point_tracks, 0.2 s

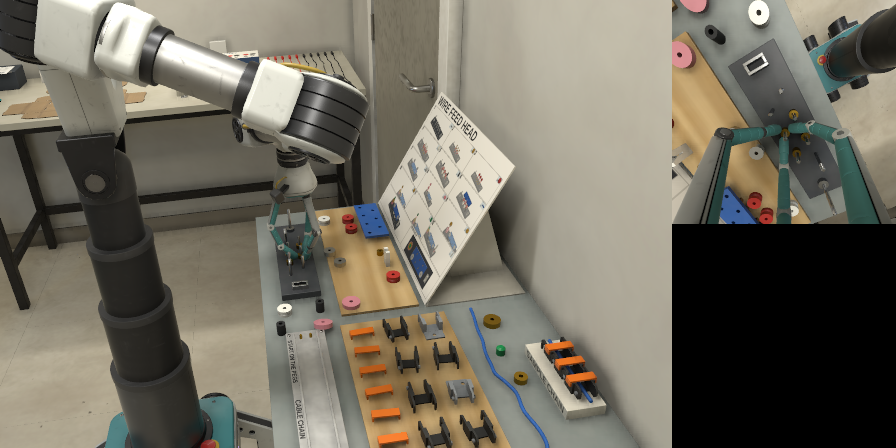R -70 60 1316, 6 87 48, -64 -34 69, 12, tips 0 -11 199, 12 7 199, -11 6 199. Camera 715, -5 -87 -49
0: (295.8, 199.9, 1.257)
1: (305.5, 255.0, 1.304)
2: (296.0, 249.1, 1.327)
3: (0.000, -0.011, 0.199)
4: (0.012, 0.007, 0.199)
5: (-0.011, 0.006, 0.199)

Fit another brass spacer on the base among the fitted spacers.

0: (295.5, 193.8, 1.251)
1: (306.6, 250.0, 1.296)
2: (294.5, 242.8, 1.323)
3: (0.000, -0.017, 0.199)
4: (0.016, 0.010, 0.199)
5: (-0.016, 0.009, 0.199)
